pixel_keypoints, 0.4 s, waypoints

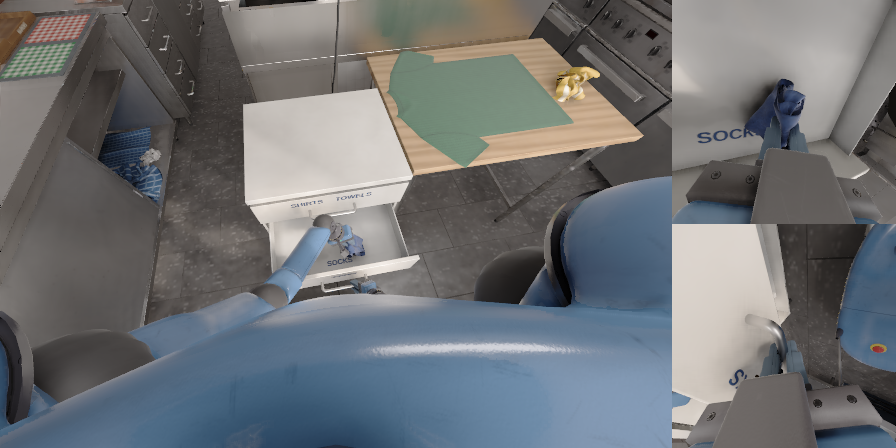R 75 246 930, -44 -10 89, 15 97 19, 12. L 58 76 965, 44 32 84, 88 -35 -33, 13. Base. Camera 1525, 0 -43 -90

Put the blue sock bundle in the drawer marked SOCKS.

R535607501518587502518594499 L481525541503530520500532521 B500500500
